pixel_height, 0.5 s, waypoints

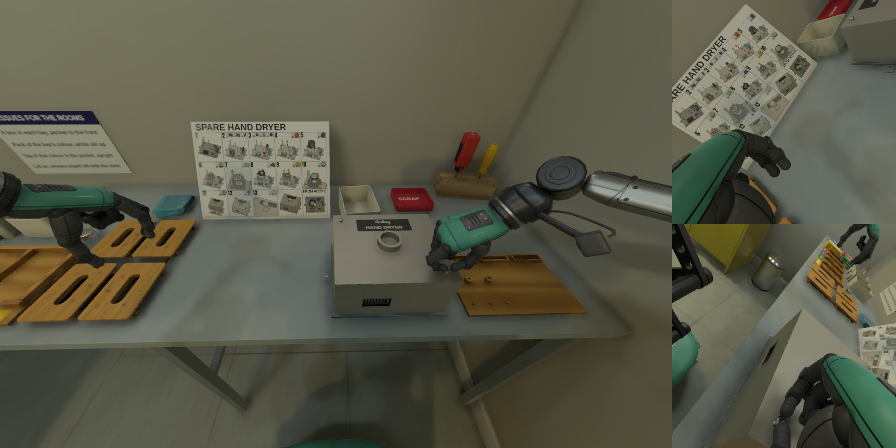R 217 357 272, -2 100 2, -100 -2 -2, 1, tips 18 34 107, 19 55 108, 7 43 68, -10 41 60, -21 41 54. L -370 285 269, 0 100 0, -46 0 -89, 64, tips 15 -8 125, 23 -86 126, 6 -87 126, -10 -41 66, -21 -39 60. Base. Camera 483, 0 66 75, 100 0 0

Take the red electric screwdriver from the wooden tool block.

R453256141500516500508t500496500i499507500m499500504r500498504l500500502 L121243198500500500501t500501500i500500500m500500500r500500500l501500500 B500500500
